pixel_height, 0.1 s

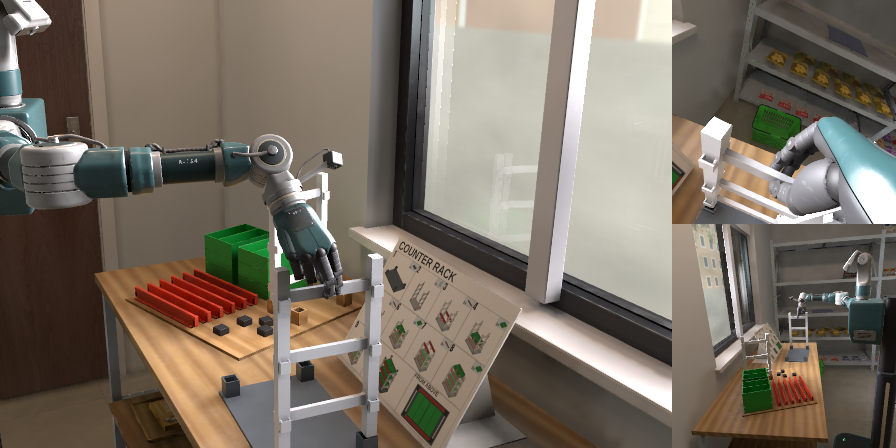R -3 447 1088, 23 97 9, 39 0 -92, 3, tips 16 37 124, 24 54 126, 7 55 125, -10 43 56, -22 42 51. Base. Camera 776, 1 30 95, 100 -2 0

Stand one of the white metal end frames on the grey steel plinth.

R327288326500500500497t503518493i498491496m498491496r500500500l500500500
